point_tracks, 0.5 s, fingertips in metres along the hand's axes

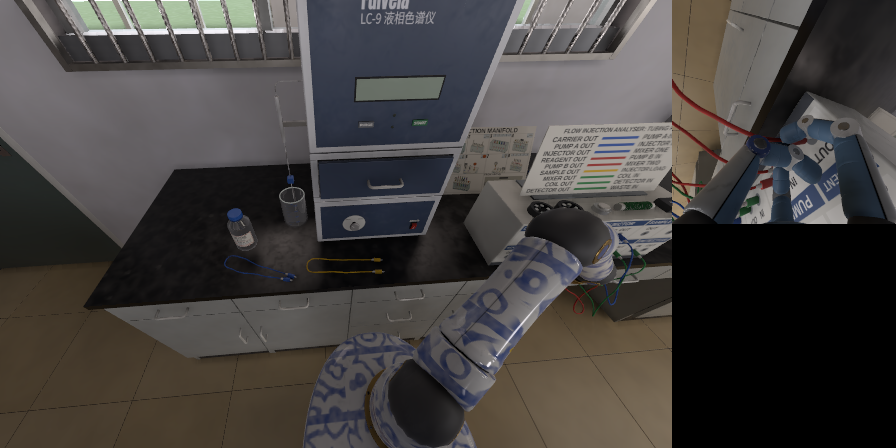R 607 156 811, -2 19 98, -3 -98 19, 13, tips 0 28 100, 8 0 126, -8 0 126. Base. Head -5 47. Camera 748, 0 -68 -73
0: (543.2, 268.3, 0.693)
1: (513.1, 273.4, 0.808)
2: (511.4, 263.5, 0.814)
3 thumb: (0.000, 0.028, 0.100)
4 index: (0.008, 0.000, 0.126)
5 middle: (-0.008, 0.000, 0.126)
base: (0.000, 0.000, 0.000)
head: (-0.086, 0.821)

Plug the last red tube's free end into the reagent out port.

0: (540.8, 266.4, 0.701)
1: (511.2, 271.4, 0.816)
2: (509.7, 262.1, 0.822)
3 thumb: (0.000, 0.028, 0.101)
4 index: (-0.007, 0.000, 0.115)
5 middle: (0.007, 0.000, 0.116)
